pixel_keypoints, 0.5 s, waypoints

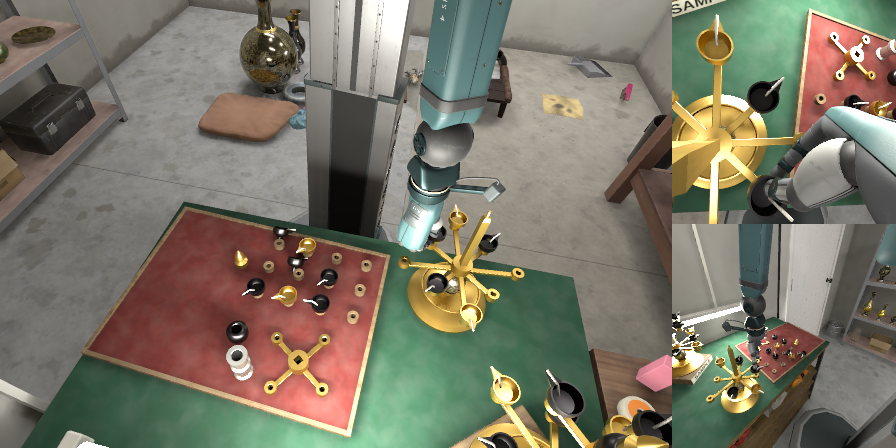R 174 27 705, 43 21 88, -62 78 11, 0, tips 15 38 124, 16 55 126, 6 43 70. Base. Camera 700, 3 -64 -77

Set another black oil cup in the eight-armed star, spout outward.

R574503509593517508586529508t501502499i501496499m500500500 B500500500
